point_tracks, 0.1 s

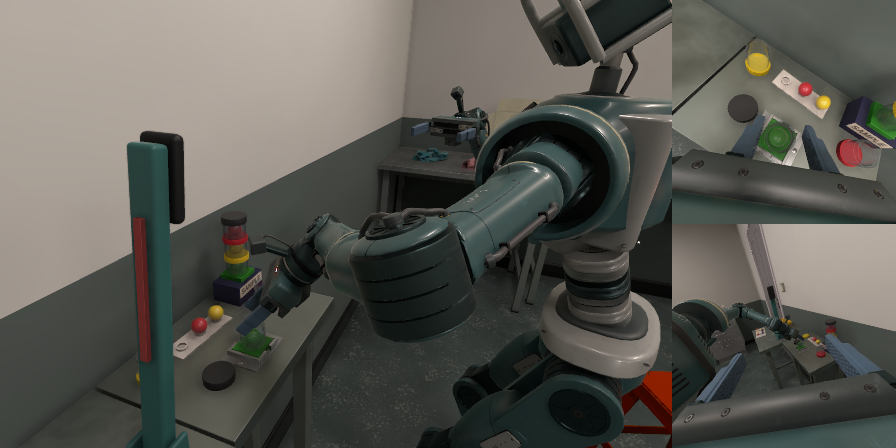R 243 -217 918, -65 33 -68, -76 -26 60, 110. L -152 159 665, -68 66 32, 0 -44 90, 53. Base. Camera 1301, 4 -92 -38
0: (457.6, 125.1, 1.000)
1: (461.7, 136.2, 0.879)
2: (412.2, 129.7, 0.957)
10: (292.5, 271.6, 0.626)
11: (252.1, 301.1, 0.698)
12: (243.6, 328.5, 0.632)
base: (0.000, 0.000, 0.000)

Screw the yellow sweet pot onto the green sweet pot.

10: (276.3, 264.6, 0.614)
11: (235.8, 293.2, 0.689)
12: (238.3, 333.4, 0.618)
